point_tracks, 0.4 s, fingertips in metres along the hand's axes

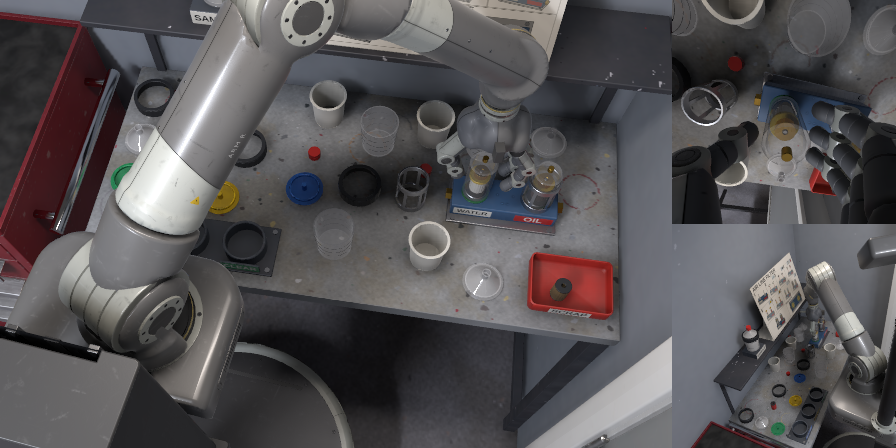R 250 -96 1241, 4 45 89, 100 -3 -3, 57, tips 0 -41 176, 30 39 178, 0 39 178, -30 39 178. Base. Camera 1199, -1 -44 -90
0: (491.9, 126.8, 1.134)
1: (458.4, 167.5, 1.242)
2: (503.9, 166.0, 1.239)
3 thumb: (0.000, -0.041, 0.176)
4 index: (0.030, 0.039, 0.178)
5 middle: (0.000, 0.039, 0.178)
6 ring: (-0.030, 0.039, 0.178)
base: (0.000, 0.000, 0.000)

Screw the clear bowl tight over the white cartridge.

0: (493.2, 128.2, 1.131)
1: (468.4, 182.3, 1.227)
2: (494.7, 152.1, 1.251)
3 thumb: (0.000, -0.042, 0.176)
4 index: (0.030, 0.038, 0.178)
